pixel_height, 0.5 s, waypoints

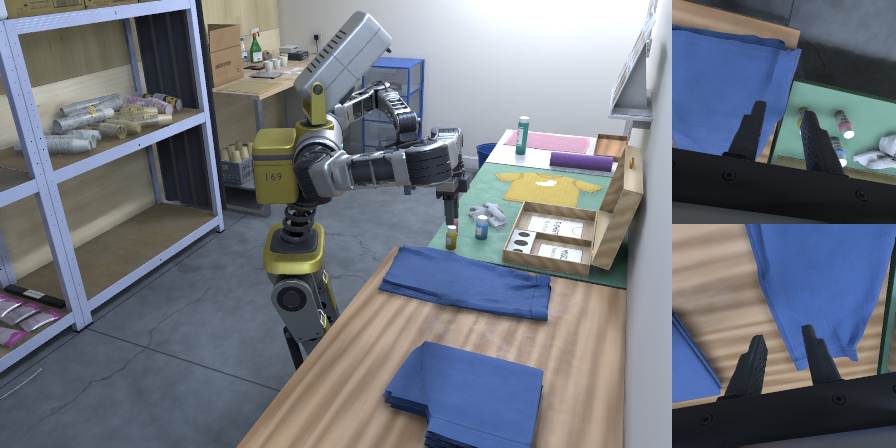R 288 641 1349, 9 100 -4, 43 0 90, 36. L 211 671 1629, 8 100 -4, 43 0 90, 36. Base. Camera 893, -1 44 90, 100 3 0

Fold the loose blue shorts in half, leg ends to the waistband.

R451216251500500500500 L409187221 B500500472
